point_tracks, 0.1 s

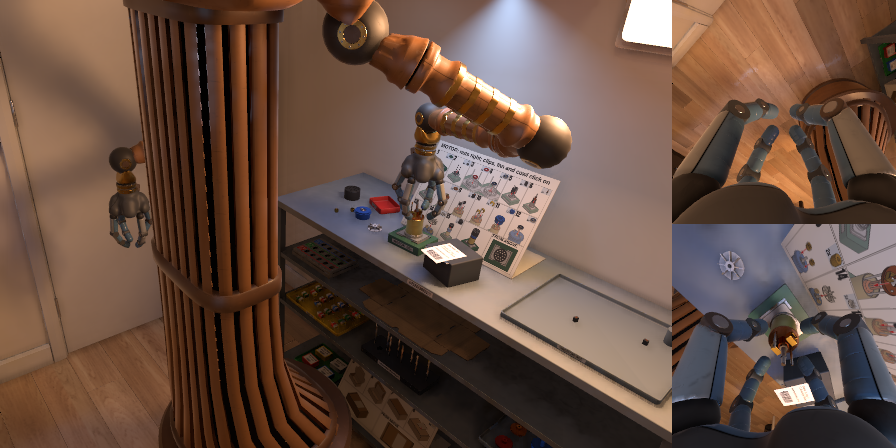R 243 -43 1584, -6 89 46, 78 33 -53, 69, tips 0 -44 179, 45 0 179, 0 44 179, -44 0 179. L -675 53 1766, -6 89 45, 63 -32 71, 30, tips 0 25 179, 24 0 179, 0 -25 179, -25 0 179. Base. Camera 1589, 5 -89 -45
0: (421.3, 171.2, 1.529)
1: (403.4, 204.0, 1.607)
2: (429.1, 213.2, 1.560)
3: (0.000, -0.044, 0.179)
4: (0.045, 0.000, 0.179)
5: (0.000, 0.044, 0.179)
6: (-0.044, 0.000, 0.179)
10: (128.5, 206.5, 1.711)
11: (139.6, 236.4, 1.783)
12: (126.0, 241.5, 1.748)
13: (0.000, 0.025, 0.179)
14: (0.024, 0.000, 0.179)
15: (0.000, -0.025, 0.179)
16: (-0.025, 0.000, 0.179)
base: (0.000, 0.000, 0.000)

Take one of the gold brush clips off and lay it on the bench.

0: (421.6, 167.8, 1.524)
1: (405.5, 200.9, 1.603)
2: (427.4, 209.9, 1.555)
3: (0.000, -0.039, 0.179)
4: (0.041, 0.000, 0.178)
5: (0.000, 0.040, 0.179)
6: (-0.040, 0.000, 0.179)
10: (128.5, 206.5, 1.711)
11: (139.6, 236.4, 1.784)
12: (126.0, 241.6, 1.748)
14: (0.025, 0.000, 0.179)
15: (0.000, -0.024, 0.179)
16: (-0.024, 0.000, 0.179)
